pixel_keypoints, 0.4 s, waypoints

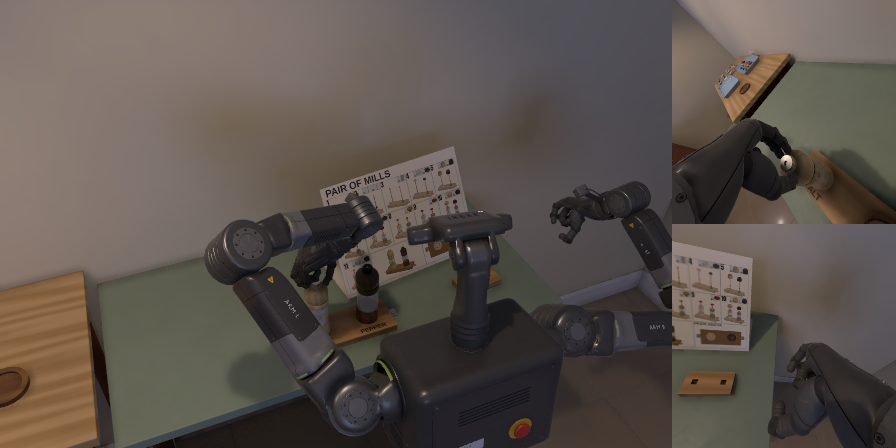R 556 20 1528, -37 74 56, -6 -62 78, 29, tips 16 17 107, 16 77 107, 6 43 74, -10 40 66, -21 40 59. L -46 130 1384, 2 78 63, 100 -2 -1, 29, tips 15 -24 124, 23 -68 125, 6 -69 125, -10 -40 66, -21 -39 59. Base. Camera 1164, -2 -78 -63

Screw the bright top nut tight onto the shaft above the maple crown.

R745456500720519500714501500t500500500i500500500m500500499r500500500l500500500 L477524500486583500470583500t500495500i500506501m500508500r500500500l500500500 B500500500
